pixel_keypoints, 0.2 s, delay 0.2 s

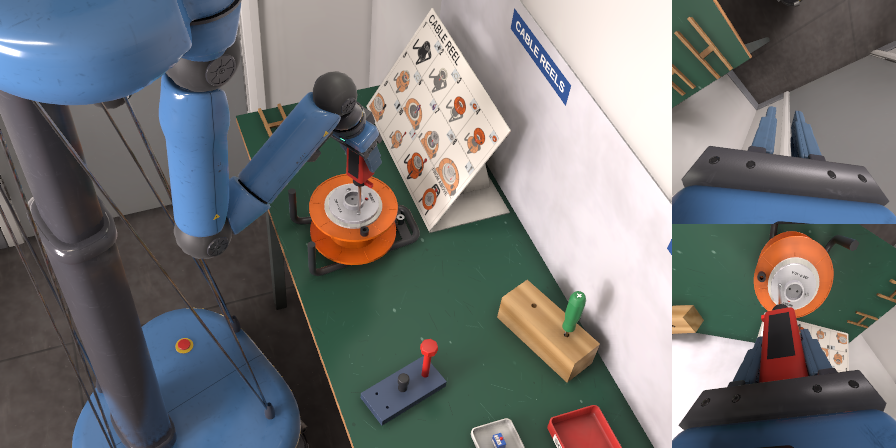R 52 -129 1692, 24 41 88, -74 -51 44, 46. L -332 -437 2049, 5 52 85, -94 -27 23, 24. Base. Camera 1496, 0 -64 -77

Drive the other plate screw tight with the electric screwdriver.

R513356504538413506516391503 L347159500349213500366220500 B500500500
